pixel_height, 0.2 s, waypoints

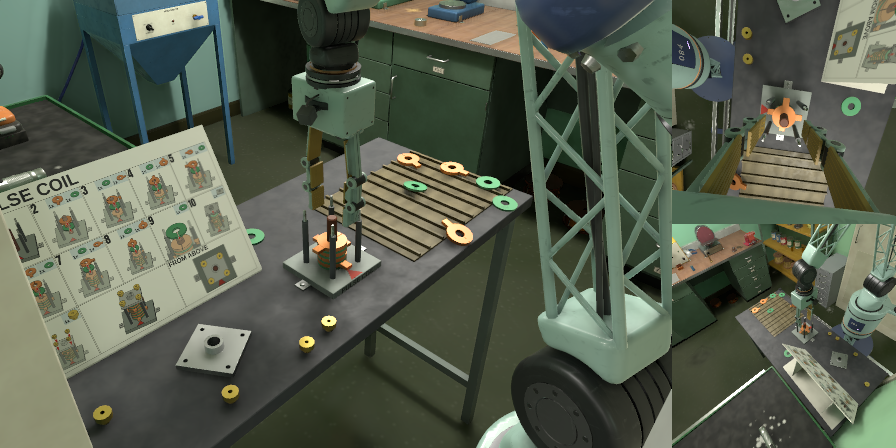R -5 551 893, 0 100 0, -74 -1 68, 73. Base. Camera 693, 0 55 83, 100 0 0

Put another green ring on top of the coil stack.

R337187167499500500501 B500500500
